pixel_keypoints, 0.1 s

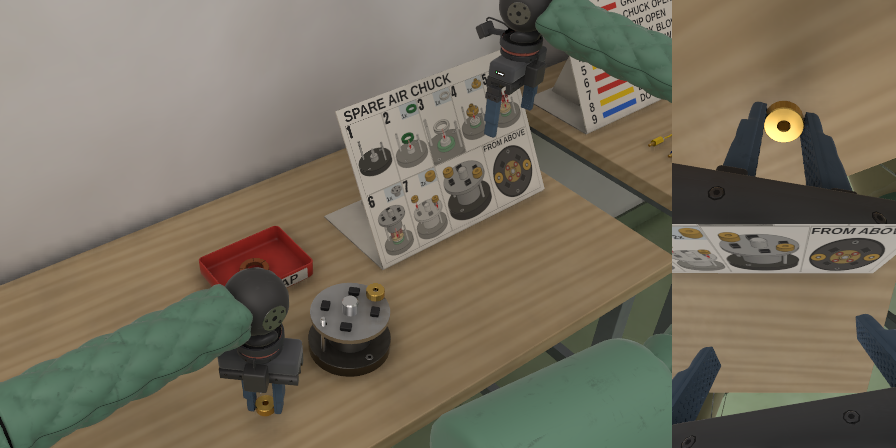R 308 -192 1397, 1 77 63, 67 -48 57, 110. L -104 262 1158, 1 78 63, 99 8 -10, 29. Camera 986, -1 -77 -64

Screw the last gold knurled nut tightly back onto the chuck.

R681246500651360500690316500 L433644495450723502425733490
